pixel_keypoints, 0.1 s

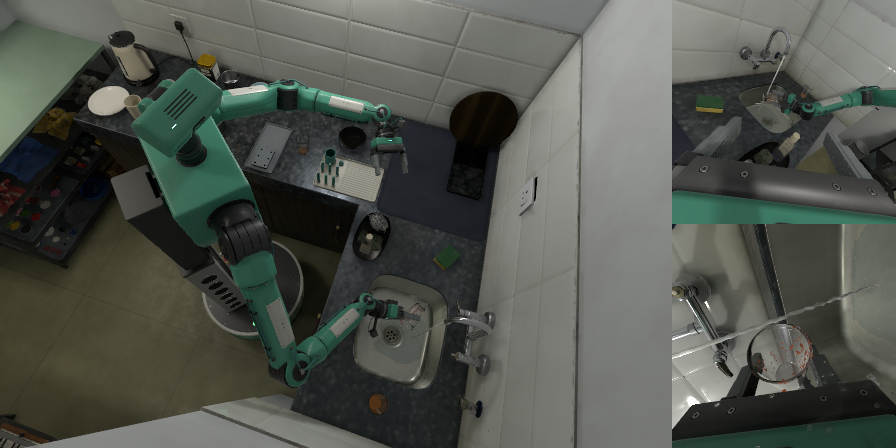R 293 362 1325, 92 30 25, -33 25 91, 59. L 204 -193 1257, 16 98 -7, -90 12 -42, 110. Base. Camera 2223, 4 -42 -91

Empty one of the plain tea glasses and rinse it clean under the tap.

R547627503578635516568641501 L549373500 B500500500
